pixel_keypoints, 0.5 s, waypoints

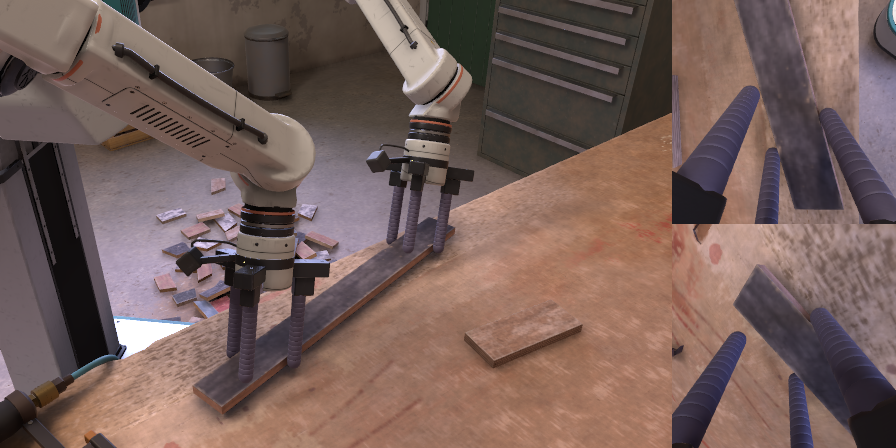R -94 165 796, -8 99 14, -76 -15 64, 74. L 118 29 1012, -14 99 9, -69 -16 70, 69. Camera 592, 0 -85 -53

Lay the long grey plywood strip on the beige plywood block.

R499539436534703446469688425 L609374482582490472630496488
